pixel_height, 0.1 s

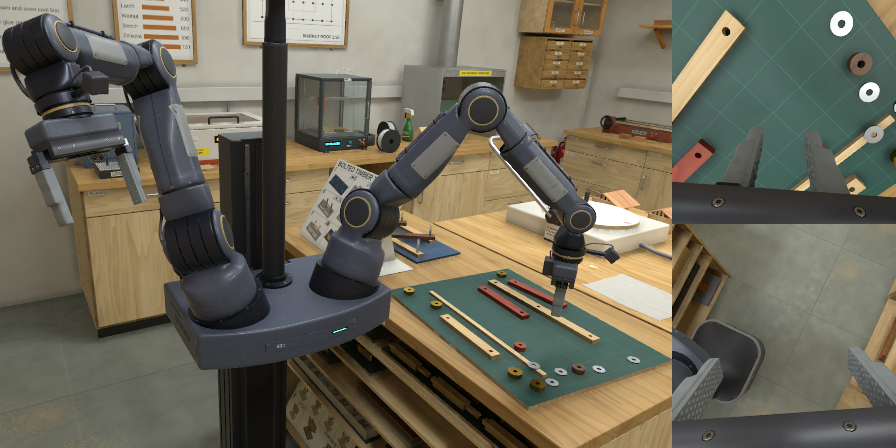R -311 234 706, 36 91 -20, -48 0 -88, 110. L 533 564 1097, 0 100 0, -42 0 -91, 36. Base. Camera 675, 1 33 94, 100 -4 0

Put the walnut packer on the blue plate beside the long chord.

R102204440 L574319111500504500500 B500500500
